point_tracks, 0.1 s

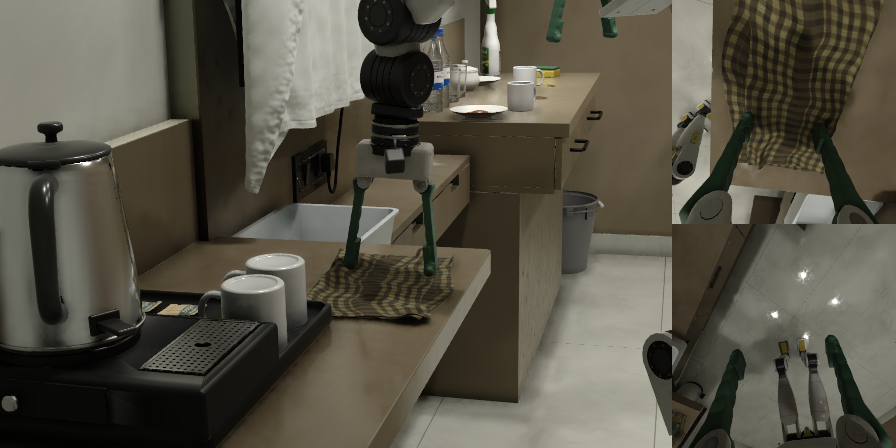R 474 -366 2155, 3 97 24, 88 -14 45, 124. L 74 50 1522, -2 97 25, -98 -7 21, 93. Camera 1182, -3 -97 -24
0: (582.8, -30.9, 2.127)
1: (551.7, 35.3, 2.123)
2: (610.2, 30.7, 2.188)
10: (392.8, 173.0, 1.492)
11: (349.1, 256.1, 1.534)
12: (431.2, 262.9, 1.510)

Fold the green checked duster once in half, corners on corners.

0: (582.8, -31.0, 2.126)
1: (551.7, 35.2, 2.123)
2: (610.2, 30.6, 2.188)
10: (386.6, 175.2, 1.494)
11: (339.6, 257.7, 1.537)
12: (428.5, 265.3, 1.511)
